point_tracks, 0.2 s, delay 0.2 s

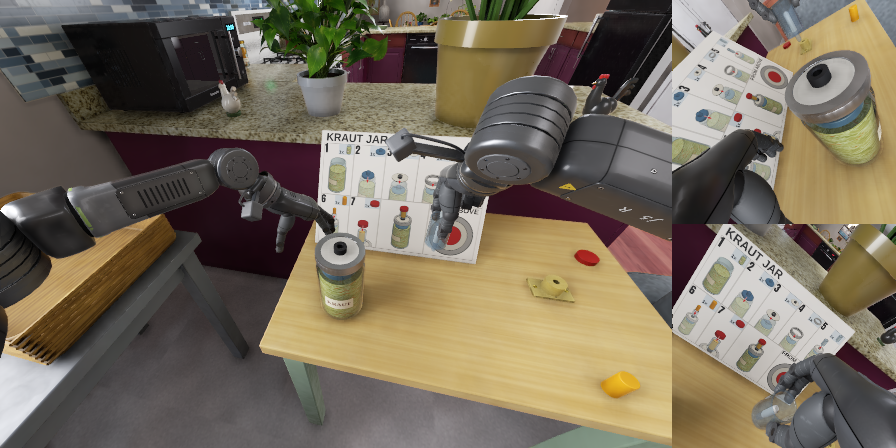R 182 -2 437, 3 76 65, 26 -64 73, 29, tips 16 24 124, 24 68 125, 6 67 125, -10 43 55, -22 42 51. L -68 39 577, 3 77 64, -95 22 -23, 96, tips 15 12 123, 21 -106 124, 4 -106 125, -13 -106 122, -28 -105 102. Base. Camera 511, -3 -76 -65
0: (461.9, 156.7, 0.358)
1: (442.2, 231.1, 0.419)
2: (441.0, 212.9, 0.455)
3: (0.016, 0.024, 0.124)
4: (0.024, 0.068, 0.125)
5: (0.006, 0.067, 0.125)
6: (-0.010, 0.043, 0.055)
7: (-0.022, 0.042, 0.051)
10: (298.3, 196.2, 0.500)
11: (279.2, 246.8, 0.564)
12: (329.2, 234.4, 0.590)
13: (0.015, 0.012, 0.123)
14: (0.021, -0.106, 0.124)
15: (0.004, -0.106, 0.125)
16: (-0.013, -0.106, 0.122)
17: (-0.028, -0.105, 0.102)
base: (0.000, 0.000, 0.000)

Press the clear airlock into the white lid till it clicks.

0: (400.5, 132.6, 0.338)
1: (389.4, 211.6, 0.404)
2: (391.6, 199.3, 0.429)
3: (0.018, 0.054, 0.114)
4: (0.021, 0.052, 0.120)
5: (0.005, 0.054, 0.120)
6: (-0.010, 0.044, 0.055)
7: (-0.021, 0.042, 0.051)
10: (298.2, 196.2, 0.500)
11: (279.1, 246.8, 0.564)
12: (329.2, 234.5, 0.590)
16: (-0.013, -0.107, 0.122)
